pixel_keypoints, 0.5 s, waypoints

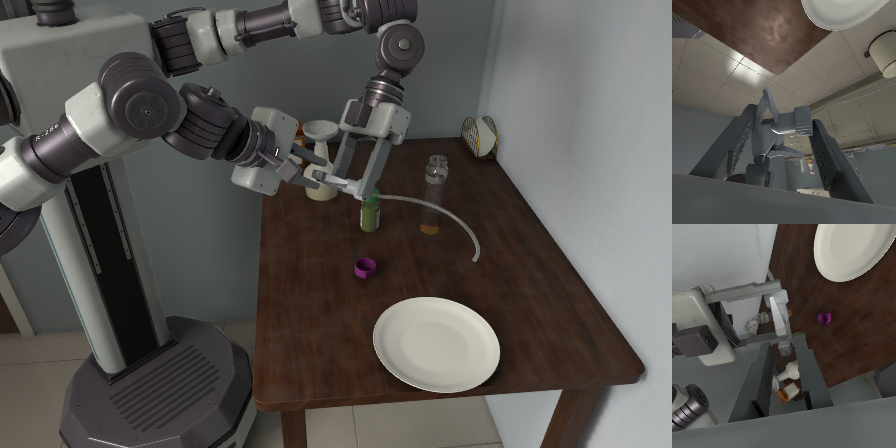R -26 -76 802, 64 22 74, -31 95 -1, 25. L 21 -55 822, -34 94 4, 60 25 -76, 64. Camera 1471, 0 -82 -57

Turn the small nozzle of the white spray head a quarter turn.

R426389502486413502481438502 L538340499527454504498440495
